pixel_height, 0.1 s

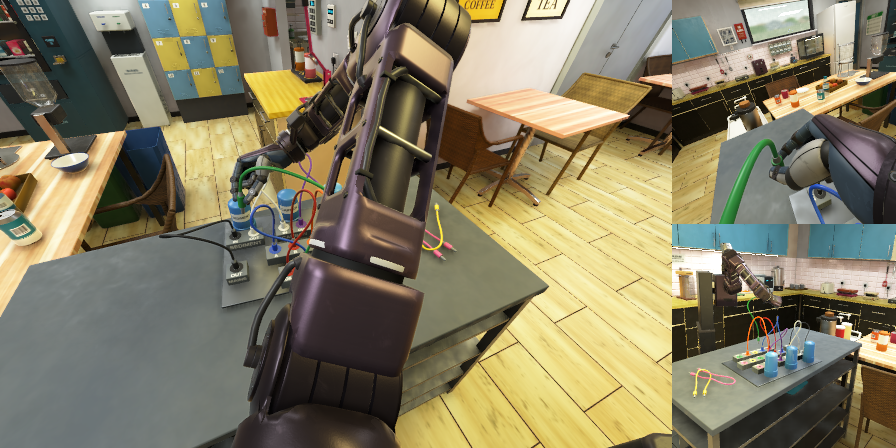R -170 288 399, -27 59 -76, -94 1 34, 3, tips 13 29 105, 14 51 105, 6 38 53, -9 36 47, -18 35 42. Base. Head -86 41. Camera 590, 0 66 75, 100 0 0

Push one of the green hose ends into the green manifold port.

R242196302500500500497t503513496i501489496m500500500r500499501l501499501 B480487493
